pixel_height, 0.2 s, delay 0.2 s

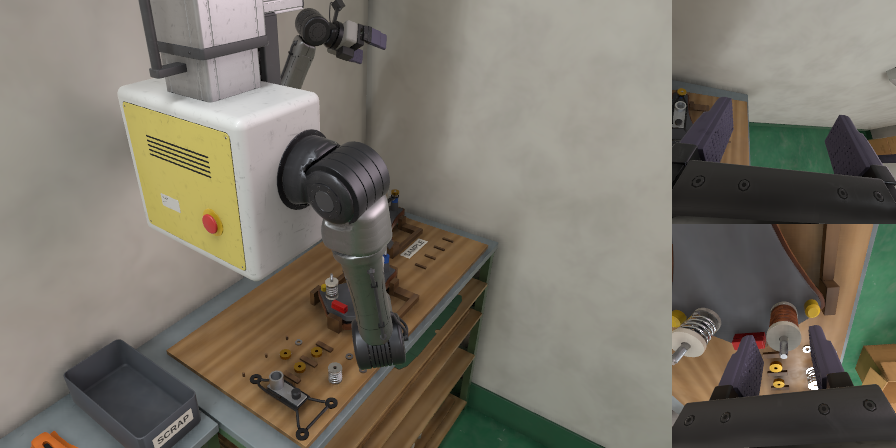R 61 826 1066, 0 100 0, 85 0 -52, 48. L 85 281 1381, 84 39 39, 54 -49 -68, 94. Base. Camera 972, -1 51 86, 100 1 0

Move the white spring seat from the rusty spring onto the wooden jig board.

R362292130500500500500 L369048691
